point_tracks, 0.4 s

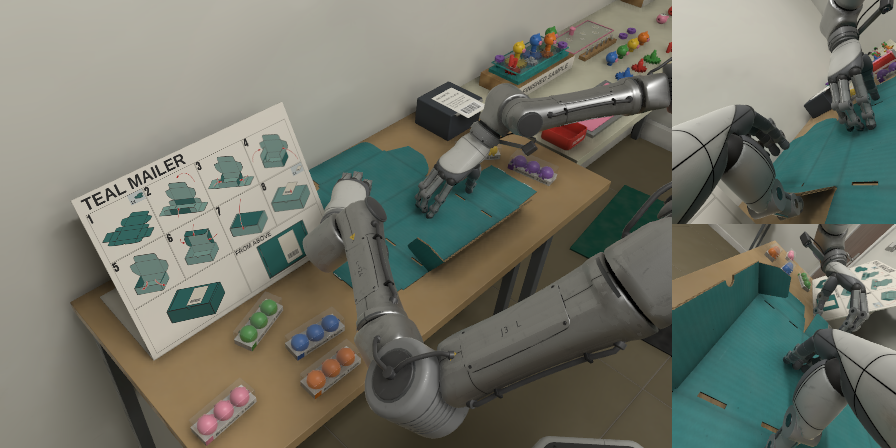R 244 -49 1382, -10 67 73, -83 36 -43, 104, tips 8 -13 132, 23 111 135, 5 111 134, -11 113 131. L 47 -27 1292, 10 20 97, -16 97 -19, 61, tips 12 -12 134, 25 -89 136, 6 -90 135, -11 -91 131. Base. Camera 916, 0 -73 -68
0: (462.3, 158.4, 1.294)
1: (470.0, 190.4, 1.409)
2: (426.7, 210.2, 1.355)
3: (0.008, -0.013, 0.132)
4: (0.023, 0.111, 0.135)
5: (0.005, 0.111, 0.134)
6: (-0.011, 0.113, 0.131)
10: (353.7, 194.9, 1.175)
11: (355.2, 229.3, 1.285)
12: (361.4, 190.2, 1.300)
13: (0.012, -0.012, 0.134)
14: (0.025, -0.089, 0.136)
15: (0.006, -0.090, 0.135)
16: (-0.011, -0.091, 0.131)
base: (0.000, 0.000, 0.000)

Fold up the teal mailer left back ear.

0: (461.8, 165.1, 1.305)
1: (470.6, 196.2, 1.419)
2: (427.8, 217.0, 1.366)
3: (0.008, -0.009, 0.133)
4: (0.025, 0.111, 0.135)
5: (0.007, 0.111, 0.135)
10: (371.5, 175.4, 1.183)
11: (371.6, 211.3, 1.292)
12: (377.6, 172.5, 1.307)
13: (0.012, -0.012, 0.133)
14: (0.025, -0.090, 0.135)
16: (-0.011, -0.090, 0.131)
